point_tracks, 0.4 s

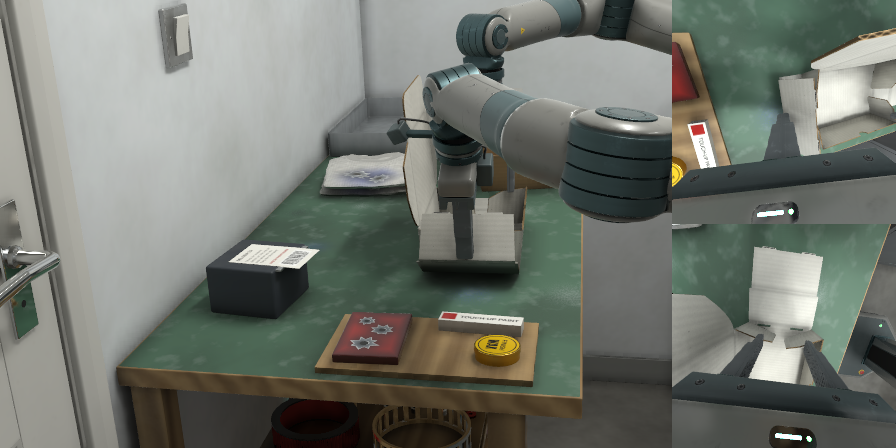R 264 -70 1575, 7 94 32, 97 1 -26, 75. L 190 37 1322, 13 80 59, 19 -60 77, 0. Base. Camera 543, -7 -94 -32
0: (483.3, 116.1, 1.536)
1: (457.5, 183.0, 1.587)
2: (512.2, 183.1, 1.563)
10: (459.8, 180.8, 1.252)
11: (464.3, 243.5, 1.330)
12: (463.3, 252.0, 1.315)
base: (0.000, 0.000, 0.000)

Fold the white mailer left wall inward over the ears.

0: (482.9, 124.8, 1.544)
1: (457.7, 191.4, 1.595)
2: (512.7, 191.0, 1.570)
10: (461.2, 162.6, 1.275)
11: (465.5, 225.0, 1.354)
12: (464.5, 233.3, 1.338)
